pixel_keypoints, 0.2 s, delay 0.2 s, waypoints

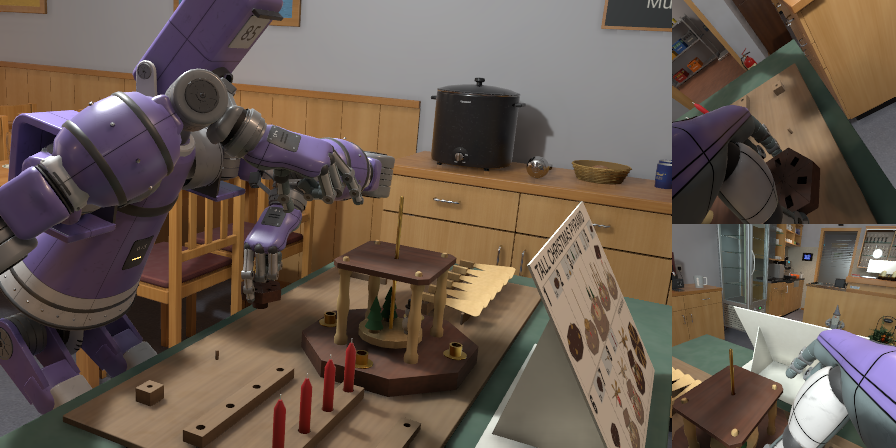R -19 -32 957, 26 71 65, 95 -9 -28, 59, tips 15 -4 124, 15 97 125, 6 43 75, -10 41 66. L -125 106 1159, -6 97 25, 32 -22 92, 39, tips 15 -10 124, 15 -85 125, 6 -44 68, -10 -40 61. Base. Camera 485, 6 -97 -25

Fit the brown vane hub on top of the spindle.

R459360501458468501514459499t501500500i500500500m500500499r500500500 L459413466458518462453529471t500494500i500506500m500500499r500499499 B500500500
